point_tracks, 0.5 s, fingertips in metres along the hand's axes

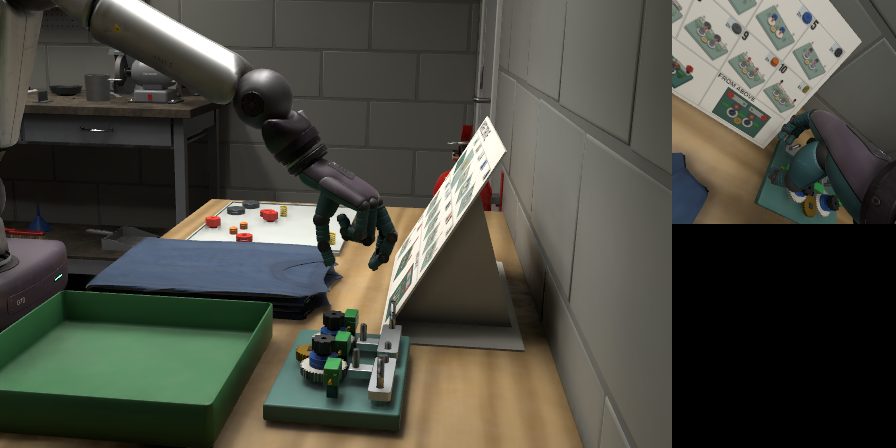R 21 44 1075, 0 98 22, 99 3 -13, 44, tips 15 17 124, 24 76 125, 6 76 125, -10 40 65, -21 39 59. Base. Camera 412, 2 -97 -24
0: (351.8, 166.4, 1.048)
1: (327.1, 255.4, 1.079)
2: (375.5, 257.1, 1.070)
3 thumb: (0.015, 0.017, 0.124)
4 index: (0.024, 0.076, 0.125)
5 middle: (0.006, 0.076, 0.125)
6 ring: (-0.010, 0.040, 0.065)
7 little: (-0.021, 0.039, 0.059)
base: (0.000, 0.000, 0.000)

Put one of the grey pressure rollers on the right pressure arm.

0: (304.1, 141.8, 1.197)
1: (282.6, 220.5, 1.227)
2: (325.0, 221.8, 1.222)
3 thumb: (0.015, 0.016, 0.123)
4 index: (0.024, 0.077, 0.125)
6 ring: (-0.010, 0.040, 0.066)
7 little: (-0.021, 0.039, 0.060)
